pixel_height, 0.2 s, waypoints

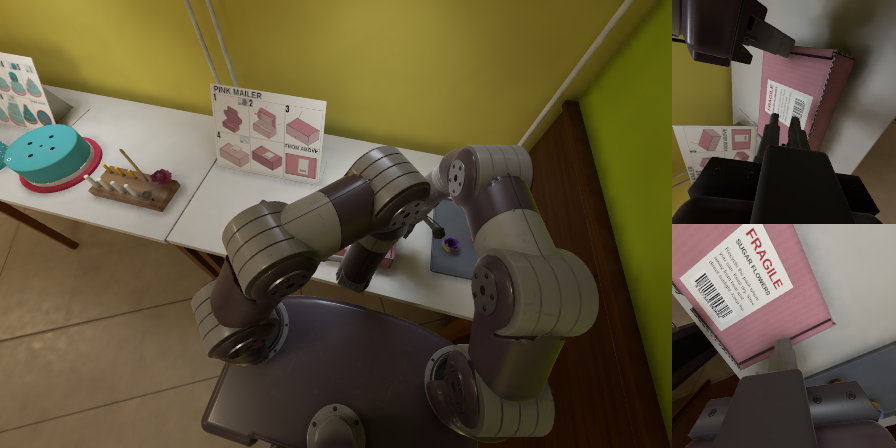R 188 763 410, -12 99 4, 52 3 85, 0. L 78 719 362, 17 69 70, -17 72 -67, 16. Base. Camera 861, 0 86 50, 100 0 0

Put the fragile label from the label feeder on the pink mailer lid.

R397232103500500500501 L363238141500500500484 B500500500
